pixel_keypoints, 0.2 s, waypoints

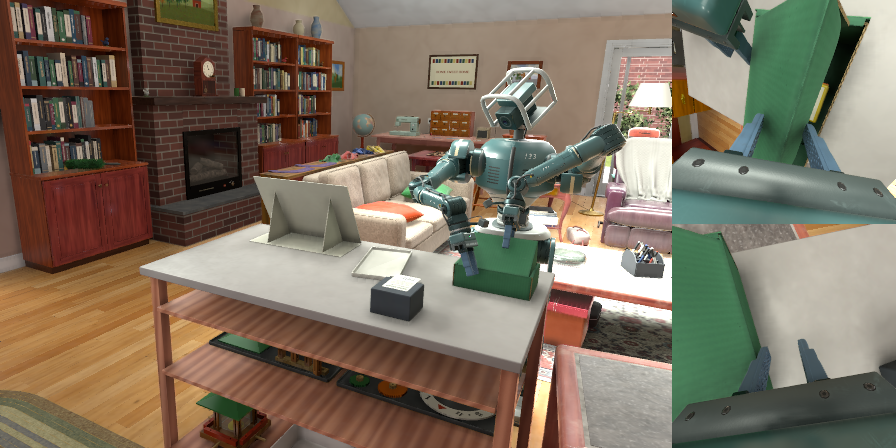R 421 147 1558, 23 96 -15, -55 1 -83, 39. L 555 74 1636, -23 96 -18, 42 26 87, 55. Base. Camera 608, 2 -97 -26

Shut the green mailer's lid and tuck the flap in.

R624514501638569503631572498 L675484505670540500667533506 B500500500
